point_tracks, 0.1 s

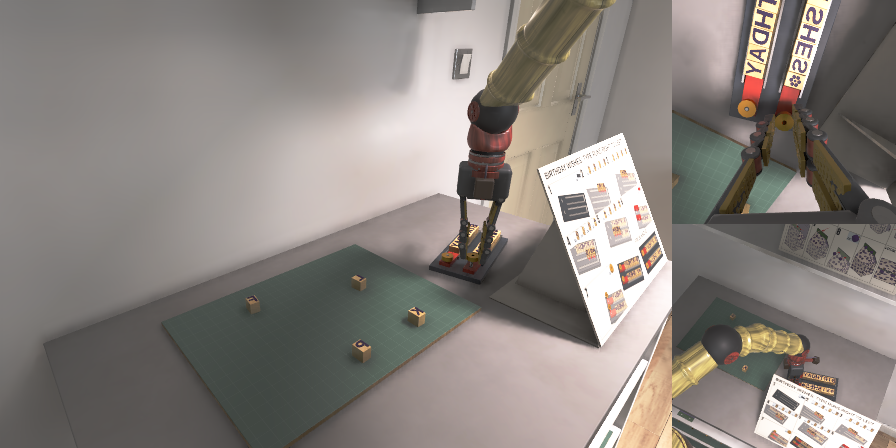R 281 53 823, 1 91 40, 96 10 -26, 22. Base. Camera 445, -1 -91 -40
0: (480.2, 193.6, 0.774)
1: (461.7, 247.8, 0.828)
2: (483.5, 250.2, 0.817)
base: (0.000, 0.000, 0.000)

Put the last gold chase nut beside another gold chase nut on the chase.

0: (480.0, 194.7, 0.774)
1: (462.9, 248.9, 0.828)
2: (481.7, 251.0, 0.818)
